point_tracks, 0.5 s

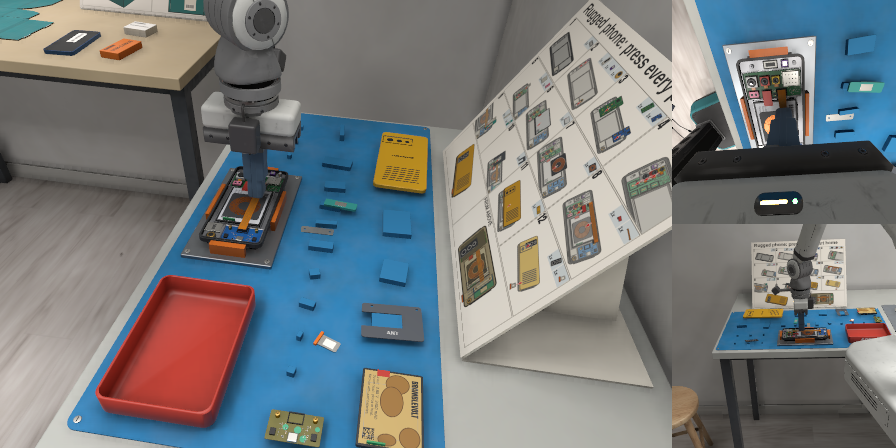R -107 -50 627, -6 77 63, 99 13 -7, 0. Camera 407, 5 -77 -64
0: (250.8, 102.3, 0.552)
1: (248.4, 184.8, 0.628)
2: (262.9, 186.7, 0.627)

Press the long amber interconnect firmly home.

0: (245.9, 109.2, 0.538)
1: (244.1, 192.6, 0.615)
2: (259.0, 194.5, 0.613)
